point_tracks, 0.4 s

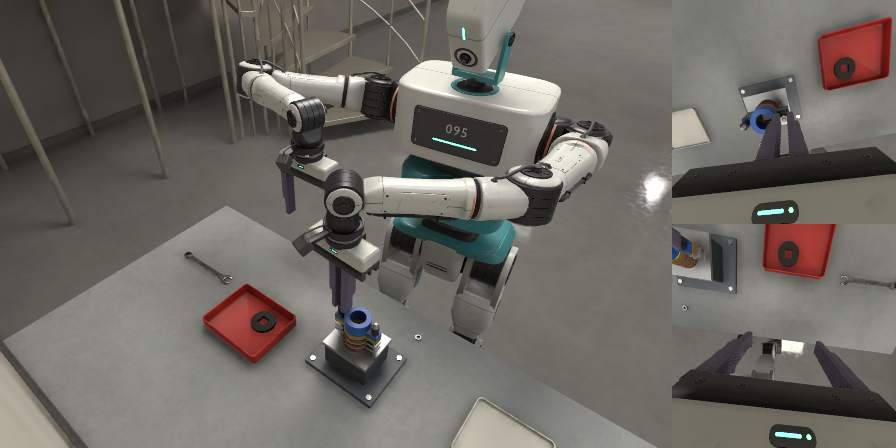R -59 -14 1020, -1 78 63, -78 -40 48, 116. L 12 152 852, 0 78 63, -73 -43 53, 12. Base. Camera 1671, 1 -78 -63
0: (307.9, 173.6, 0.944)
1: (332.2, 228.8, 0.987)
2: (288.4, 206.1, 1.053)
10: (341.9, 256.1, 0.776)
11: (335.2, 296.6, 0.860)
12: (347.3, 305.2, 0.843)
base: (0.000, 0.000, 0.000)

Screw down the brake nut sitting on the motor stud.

0: (308.1, 173.3, 0.944)
1: (332.4, 228.6, 0.987)
2: (288.6, 205.9, 1.053)
10: (341.8, 256.2, 0.776)
11: (335.4, 293.2, 0.867)
12: (347.1, 308.8, 0.837)
